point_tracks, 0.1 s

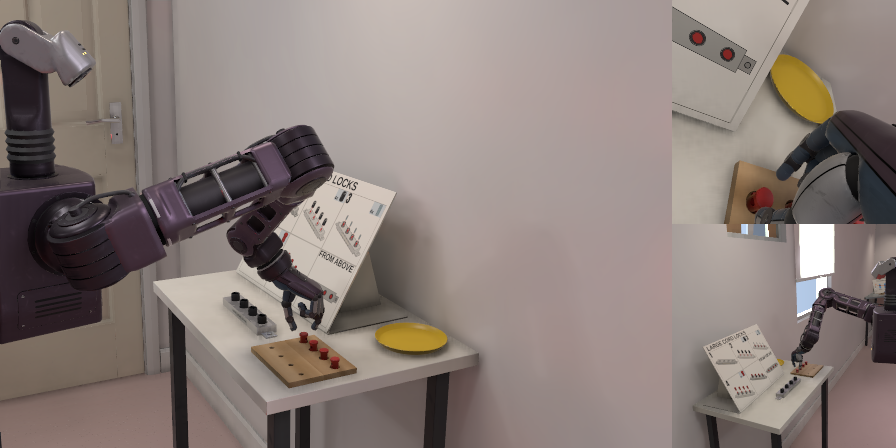R -59 184 1419, -2 97 25, 100 0 9, 14, tips 12 21 104, 13 58 105, 5 37 62, -8 34 55, -18 33 50. Base. Camera 583, 2 -97 -25
0: (303.6, 260.9, 1.389)
1: (293.5, 323.7, 1.418)
2: (312.3, 323.5, 1.421)
3: (0.012, 0.021, 0.104)
4: (0.013, 0.058, 0.105)
5: (0.005, 0.037, 0.062)
6: (-0.008, 0.034, 0.055)
7: (-0.018, 0.033, 0.050)
base: (0.000, 0.000, 0.000)

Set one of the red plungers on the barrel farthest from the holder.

0: (303.7, 261.8, 1.389)
1: (293.6, 324.5, 1.418)
2: (312.3, 324.3, 1.421)
4: (0.012, 0.058, 0.105)
